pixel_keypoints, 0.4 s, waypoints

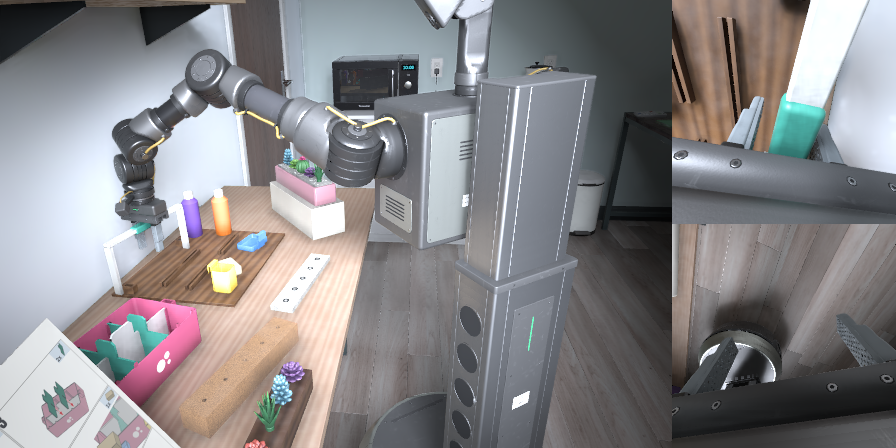R 455 -130 1672, 4 92 40, 90 -21 39, 110. L -474 54 1233, 4 92 40, -93 -11 34, 44. Camera 604, -4 -92 -40

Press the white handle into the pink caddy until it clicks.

R632393500 L306467501305529502325535502
